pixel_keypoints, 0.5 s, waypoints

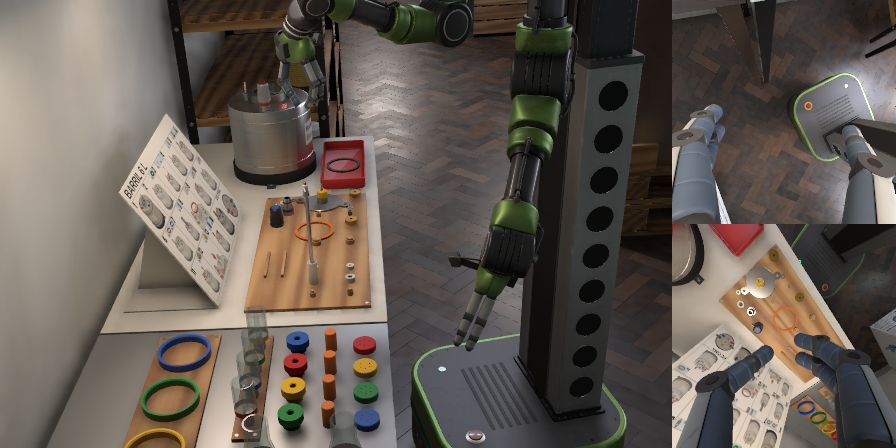R -71 -270 1705, 14 90 41, 81 14 -57, 23, tips 0 -20 145, 12 20 147, -12 19 147. L 259 170 1471, -20 74 65, 35 -56 75, 126, tips 0 75 145, 12 -74 147, -12 -74 147. Base. Camera 868, -6 -88 -47

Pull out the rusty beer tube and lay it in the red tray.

R456193603456266603469269599t500500500i500500500m500500501 L657567500 B500500500
